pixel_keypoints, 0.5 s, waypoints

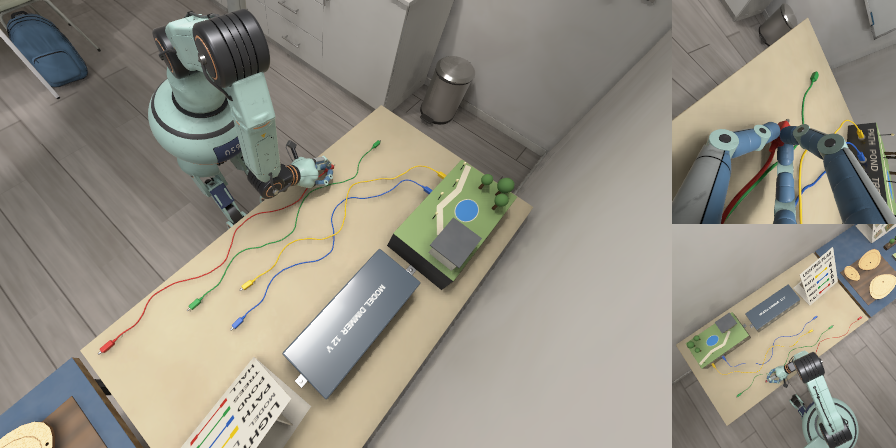R -28 -181 1031, 62 -26 74, 78 26 -57, 6, tips 0 -14 146, 4 2 145, -12 9 146. Base. Camera 880, 6 -45 -89

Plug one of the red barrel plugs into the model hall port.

R482427482515439454517442456t500513494i491495493m514488491 B500500500
